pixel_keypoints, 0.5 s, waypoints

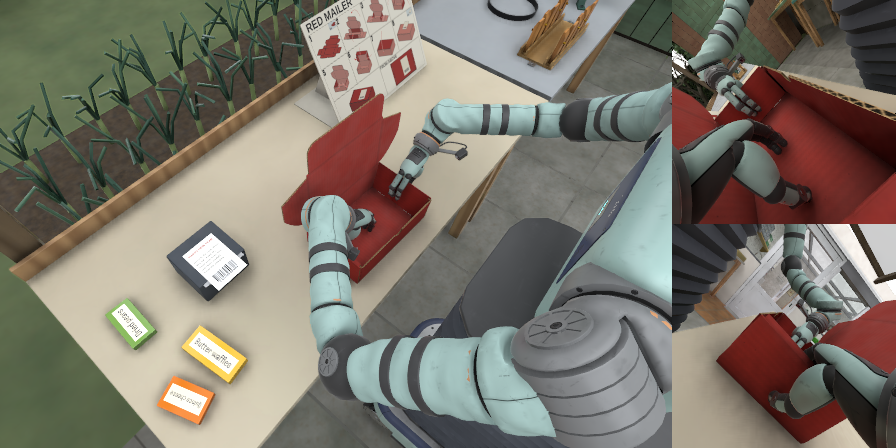R 158 -77 1001, -27 72 63, -62 37 -69, 15, tips 13 29 103, 17 57 106, 3 57 105. L 51 30 951, -3 54 84, -69 60 -40, 57, tips 13 -5 104, 18 -76 105, 4 -74 105. Base. Camera 829, 3 -54 -84

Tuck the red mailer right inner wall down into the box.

R585387508565449494561451502t502515494i499483493m500493497 L524480509508540506532507509t500502500i500501500m500499501 B500500500
